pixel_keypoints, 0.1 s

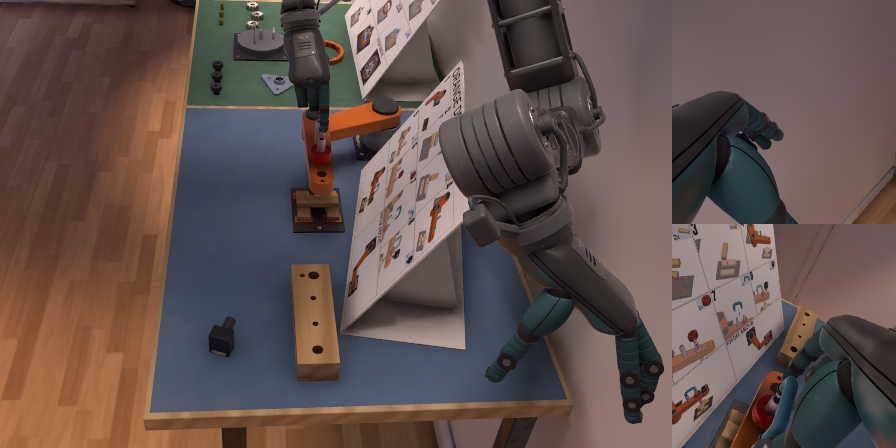R -24 -188 1249, 11 74 66, 7 65 -75, 38, tips 16 12 125, 16 84 126, 6 45 63, -10 42 56. L 198 142 643, -14 90 42, -96 -23 18, 96, tips 15 12 123, 21 -106 124, 4 -106 125, -13 -107 122. Camera 1628, 7 -76 -65

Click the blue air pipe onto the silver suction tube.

R477239501484324497485344506t501522497i502477497m500500500r500500500 L765562500
